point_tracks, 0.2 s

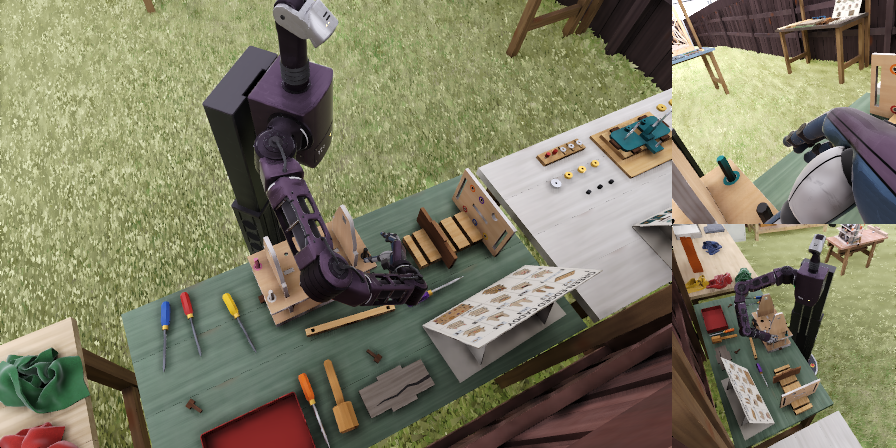R 114 65 1204, -67 -9 73, 55 -72 42, 81, tips 13 -10 103, 17 86 105, 3 89 105, -11 86 103, -24 84 88. Base. Camera 1300, 1 -50 -87
0: (409.1, 252.0, 1.116)
1: (365.9, 259.4, 1.183)
2: (384.1, 233.1, 1.225)
3: (0.013, -0.010, 0.103)
4: (0.017, 0.086, 0.105)
5: (0.003, 0.089, 0.105)
6: (-0.011, 0.086, 0.103)
7: (-0.024, 0.084, 0.088)
base: (0.000, 0.000, 0.000)

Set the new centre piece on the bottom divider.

0: (409.0, 252.1, 1.116)
1: (365.8, 259.5, 1.183)
2: (384.1, 233.2, 1.225)
3: (0.013, -0.011, 0.103)
4: (0.017, 0.089, 0.104)
6: (-0.010, 0.090, 0.102)
7: (-0.023, 0.088, 0.086)
